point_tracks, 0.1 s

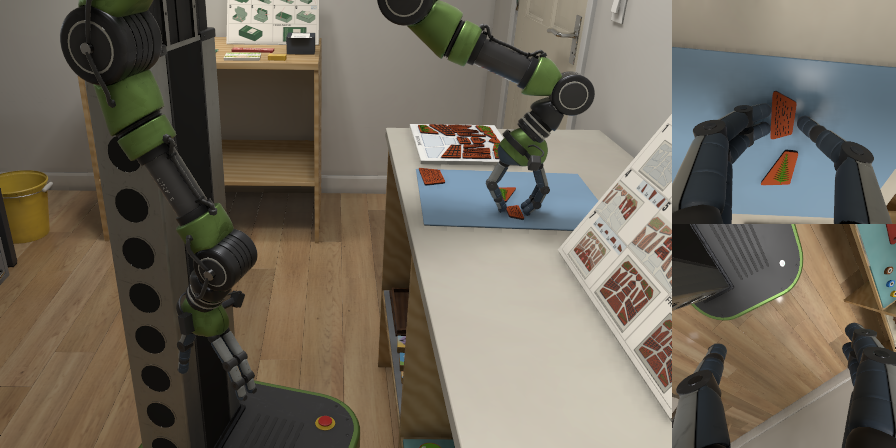R -206 256 1073, 8 94 32, 82 12 -56, 126, tips 0 -75 146, 12 74 147, -12 74 147. L 351 -38 1255, -1 90 43, -100 -4 6, 29, tips 0 24 146, 12 -23 146, -12 -22 146. Base. Camera 1347, 1 -90 -43
0: (201.8, 311.2, 1.034)
1: (182.3, 364.7, 1.114)
2: (244.5, 386.9, 1.032)
3: (0.000, -0.075, 0.146)
4: (0.012, 0.074, 0.147)
5: (-0.012, 0.074, 0.147)
10: (522.2, 145.4, 1.203)
11: (501.3, 203.2, 1.257)
12: (526.5, 204.2, 1.254)
13: (0.000, 0.024, 0.146)
14: (0.012, -0.023, 0.146)
15: (-0.012, -0.022, 0.146)
base: (0.000, 0.000, 0.000)

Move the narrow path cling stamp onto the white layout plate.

0: (201.9, 311.2, 1.034)
1: (182.5, 364.7, 1.113)
2: (244.7, 387.0, 1.032)
10: (522.4, 145.4, 1.203)
11: (503.4, 203.3, 1.256)
12: (524.6, 204.1, 1.254)
13: (0.000, 0.018, 0.146)
14: (0.012, -0.018, 0.146)
15: (-0.012, -0.017, 0.146)
